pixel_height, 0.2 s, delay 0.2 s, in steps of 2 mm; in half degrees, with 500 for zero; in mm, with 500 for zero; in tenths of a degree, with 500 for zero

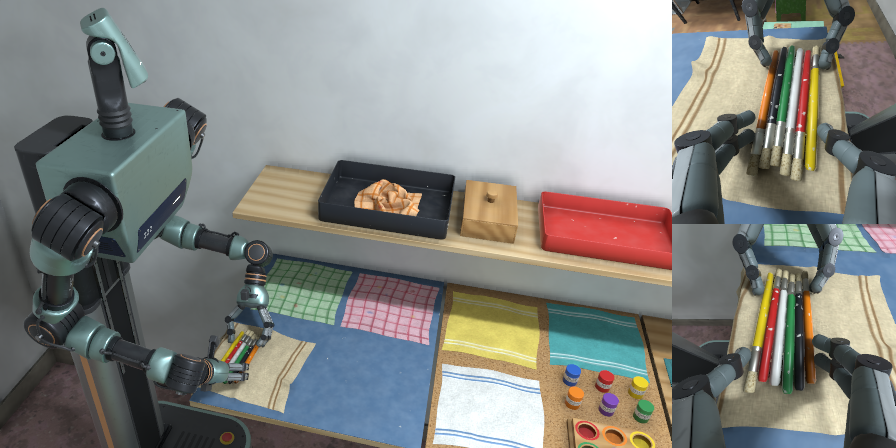R -251 1175 1052, 24 69 68, 97 -11 -23, 69, tips 0 -46 145, 12 39 147, -12 41 147. L -214 1175 1157, -9 71 -69, -97 10 23, 69, tips 0 46 145, 12 -39 146, -12 -41 147. Base. Camera 1975, 1 56 83, 100 -2 0

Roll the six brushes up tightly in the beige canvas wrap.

R227368400500500498477t500513499i500490499m500488499 L246339400500500499482t500489500i500508500m500510500 B500500500
